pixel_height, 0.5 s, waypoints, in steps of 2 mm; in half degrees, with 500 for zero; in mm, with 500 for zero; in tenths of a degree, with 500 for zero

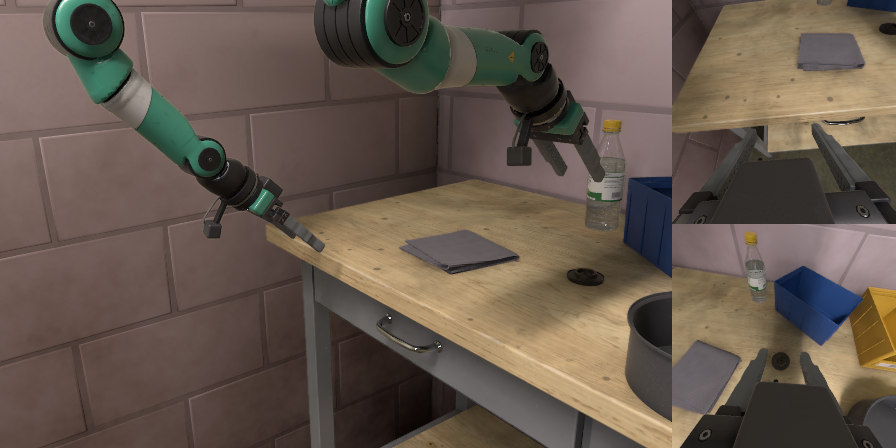R 348 197 844, 56 68 47, 64 0 -77, 47. L -68 338 986, 59 70 40, 56 0 -83, 80. Base. Camera 1287, -1 30 95, 100 3 0

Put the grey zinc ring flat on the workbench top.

R569251481 L306303411
